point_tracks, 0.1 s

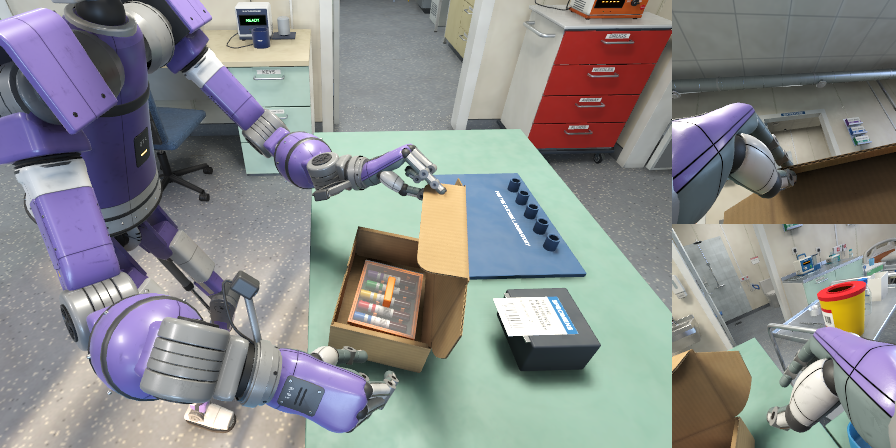R 46 177 486, 55 10 83, 74 39 -54, 16, tips 15 25 125, 15 68 125, 6 44 75, -10 40 66. L 170 -56 673, 78 59 -21, -41 74 54, 0, tips 16 -40 123, 18 -55 127, 6 -45 63, -10 -43 56. Base. Camera 626, 0 -76 -65
0: (314.5, 391.9, 0.386)
1: (361.0, 358.6, 0.496)
2: (384.4, 375.9, 0.476)
3: (0.015, 0.025, 0.125)
4: (0.015, 0.068, 0.125)
5: (0.006, 0.044, 0.075)
6: (-0.010, 0.040, 0.066)
10: (378.3, 151.6, 0.699)
11: (431.7, 194.8, 0.679)
12: (438.1, 185.6, 0.668)
13: (0.016, -0.040, 0.123)
14: (0.018, -0.055, 0.127)
15: (0.006, -0.045, 0.063)
16: (-0.010, -0.043, 0.056)
base: (0.000, 0.000, 0.000)

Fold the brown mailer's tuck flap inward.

0: (352.4, 401.6, 0.393)
1: (395.3, 361.0, 0.499)
2: (416.4, 377.5, 0.481)
3: (0.015, 0.027, 0.125)
4: (0.015, 0.066, 0.125)
5: (0.006, 0.044, 0.074)
10: (372.1, 154.5, 0.706)
11: (425.5, 196.4, 0.683)
12: (431.4, 187.2, 0.672)
13: (0.017, -0.042, 0.122)
14: (0.017, -0.054, 0.126)
15: (0.006, -0.044, 0.063)
